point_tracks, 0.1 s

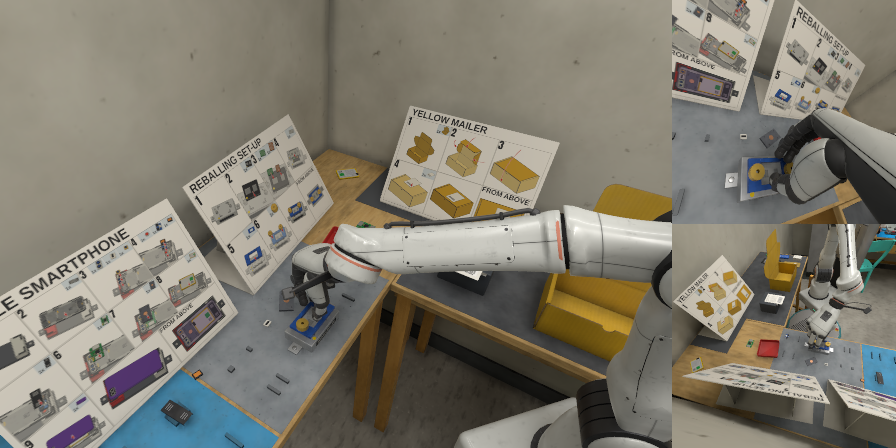R -49 174 870, -2 78 63, -44 -57 69, 28, tips 23 43 177, 34 91 178, 9 93 178, -14 57 93, -30 55 84. Camera 752, 2 -77 -63
0: (311.2, 264.0, 0.795)
1: (316.5, 311.8, 0.854)
2: (307.7, 296.1, 0.887)
3: (0.023, 0.043, 0.177)
4: (0.034, 0.091, 0.178)
5: (0.009, 0.093, 0.178)
6: (-0.014, 0.057, 0.093)
7: (-0.030, 0.055, 0.084)

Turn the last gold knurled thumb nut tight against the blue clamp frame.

0: (322.9, 262.3, 0.801)
1: (326.5, 308.3, 0.863)
2: (319.3, 296.1, 0.889)
3: (0.022, 0.042, 0.177)
4: (0.034, 0.090, 0.178)
5: (0.009, 0.091, 0.178)
